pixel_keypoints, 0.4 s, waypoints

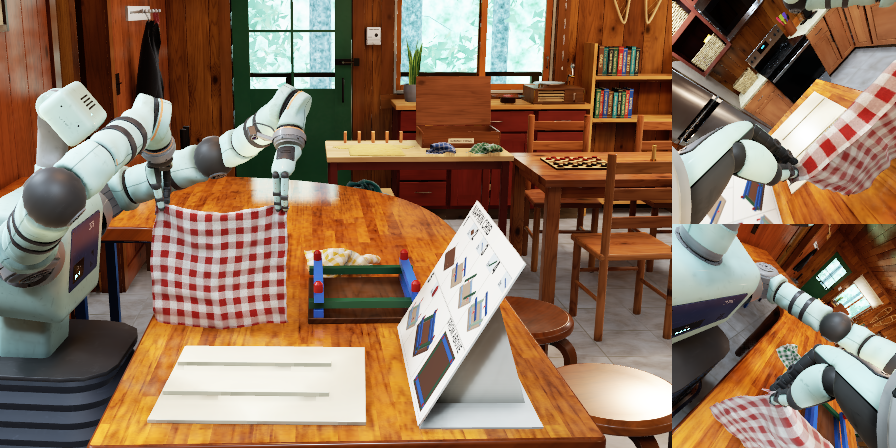R -337 -40 1649, 1 97 24, 3 -24 97, 0, tips 10 31 106, 17 39 104, 5 42 106. L -105 -35 1640, -1 96 26, 0 -26 96, 0, tips 12 -33 105, 19 -41 105, 5 -41 105. Base. Camera 1626, 0 -97 -24

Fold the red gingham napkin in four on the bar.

R322379503t506533484i498485492m499489494 L442381501443470502443475499t504469484i496519490m499509495 B500500500
